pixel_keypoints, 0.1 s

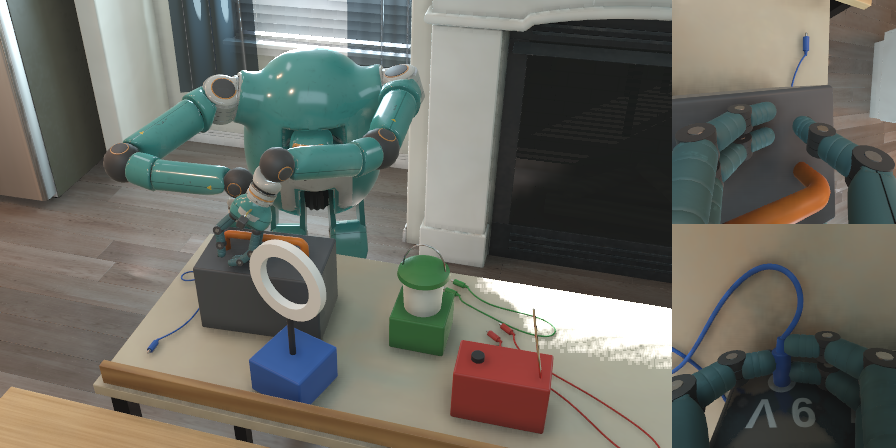R -220 110 1940, 1 87 50, 97 11 -20, 5, tips 0 -14 128, 12 7 131, -12 10 131. L -230 67 1714, -47 80 37, -85 -52 4, 13, tips 0 16 146, 12 -14 146, -12 -15 146. Base. Camera 2019, -3 -83 -56

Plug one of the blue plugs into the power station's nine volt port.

R404506495404570494411571495t500519488i500483489m500483489 L417486505384543506403561506t500500500i500500500m500470506 B500500500
